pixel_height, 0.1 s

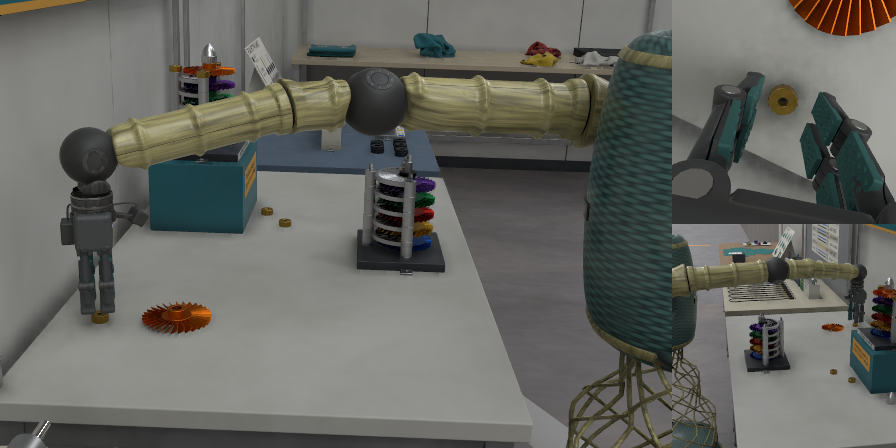R -366 534 1272, 0 100 1, 24 1 -97, 44. Base. Camera 579, 1 30 95, 100 -3 0

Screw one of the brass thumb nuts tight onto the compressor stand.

R099303030 B500500500
